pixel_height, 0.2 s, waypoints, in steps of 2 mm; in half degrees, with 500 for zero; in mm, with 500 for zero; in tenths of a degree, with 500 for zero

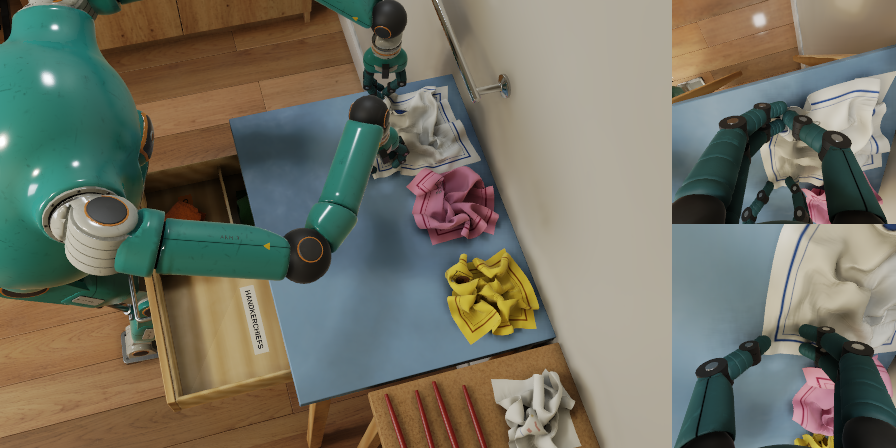R 167 1397 766, 21 97 10, 89 -23 39, 30, tips 0 -23 145, 12 24 147, -12 24 147. L 170 1373 936, 6 100 -1, 100 -6 -3, 0, tips 0 7 147, 12 -5 147, -12 -5 148. Base. Camera 2180, 4 91 41, 100 -5 0

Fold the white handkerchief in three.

R379165388494500514508t500492502i500500500m500500501 L382089403t500487494i500509496m500509495 B500500500
